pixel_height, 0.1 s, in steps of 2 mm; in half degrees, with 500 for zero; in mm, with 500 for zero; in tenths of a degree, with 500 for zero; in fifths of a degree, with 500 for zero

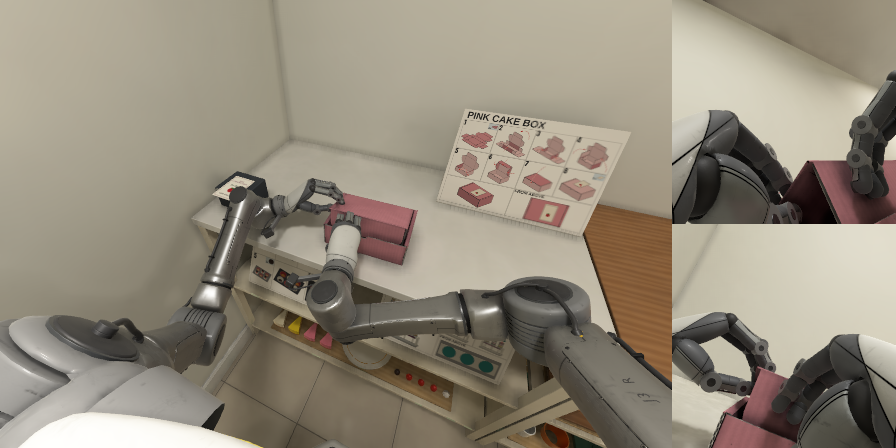R 9 487 478, 1 63 77, 30 -74 60, 40, tips 14 22 134, 25 79 136, 6 78 135, -11 80 132. L 6 463 567, 94 34 -1, -34 93 -16, 0, tips 18 -47 132, 23 -63 135, 7 -62 134, -11 -59 131. Base. Head 25 43. Camera 1429, 0 69 73, 100 0 0

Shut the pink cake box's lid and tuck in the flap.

R340229481500497500502t500499500i500500500m501505501r500503501 L337205482500500501500t497476487i499519492m500504499r500501499 E499500
